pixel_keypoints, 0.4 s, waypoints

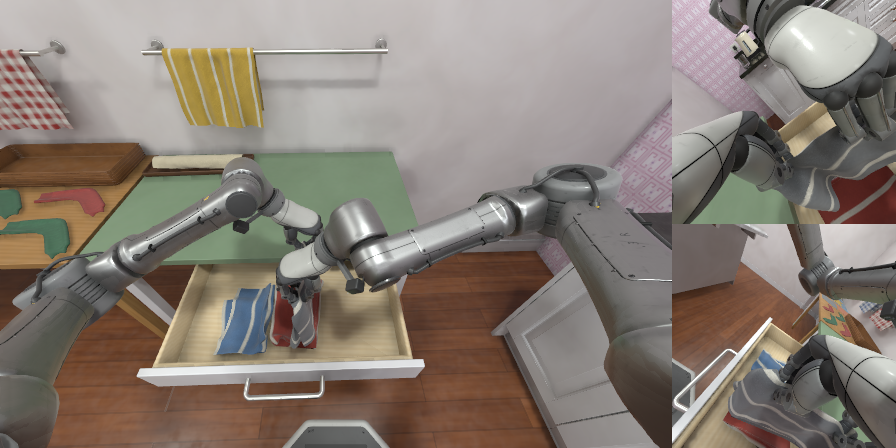R -74 158 547, 0 70 72, -100 0 0, 0, tips 18 44 133, 24 60 135, 7 61 135, -11 57 131. L -74 68 635, 0 70 72, -100 0 0, 0, tips 18 -46 133, 25 -62 135, 7 -60 135, -11 -55 132. Base. Head 0 46. Camera 1425, 0 -69 -72

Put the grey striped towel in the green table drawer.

R460568527469613523462613523t501515494i499490496m500495498r500500500 L465497523466546520474546520t501486494i498512496m499505498r500500500 B500500500
